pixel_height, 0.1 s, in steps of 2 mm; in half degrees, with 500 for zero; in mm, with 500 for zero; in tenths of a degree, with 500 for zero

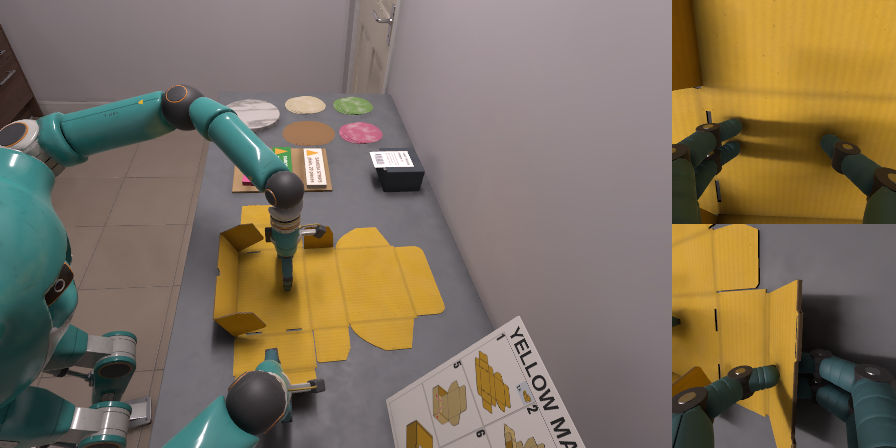R -48 711 316, 5 88 48, 20 46 -86, 1, tips 0 -12 129, 12 7 130, -12 5 129. L -58 719 585, 0 100 1, 14 1 -99, 74, tips 0 43 145, 12 -47 146, -12 -49 146. Base. Camera 1537, 5 69 72, 100 -8 0

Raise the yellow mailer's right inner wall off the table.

R278378418491501499499t500513491i500489494m500492495 L285272403499500501499t500502501i500501500m500504501 B500500500
